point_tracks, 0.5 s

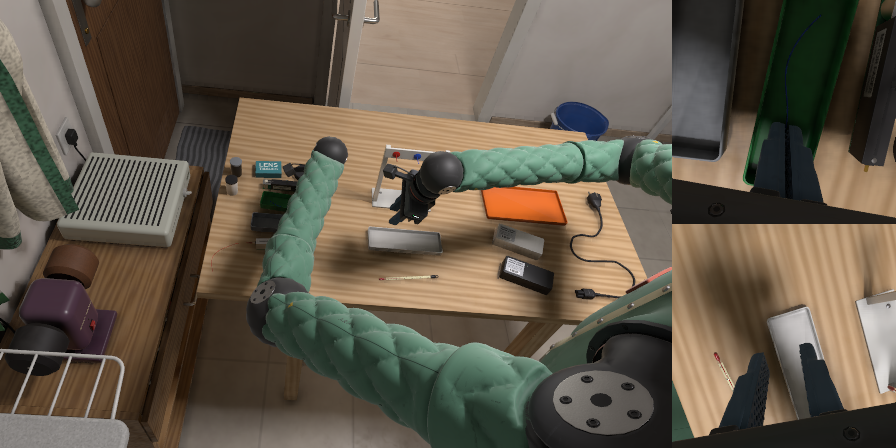R 142 -24 1223, -36 39 85, 12 -88 46, 27. L -86 -54 1402, -34 56 76, 9 -78 62, 2. Camera 1084, 11 -62 -78
0: (419.0, 190.8, 1.121)
1: (393.4, 221.5, 1.212)
2: (394.7, 204.5, 1.234)
10: (317.6, 176.0, 1.311)
11: (304.4, 200.3, 1.409)
12: (303.4, 206.3, 1.395)

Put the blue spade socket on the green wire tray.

10: (317.8, 175.9, 1.312)
11: (304.6, 199.2, 1.411)
12: (303.4, 207.1, 1.393)
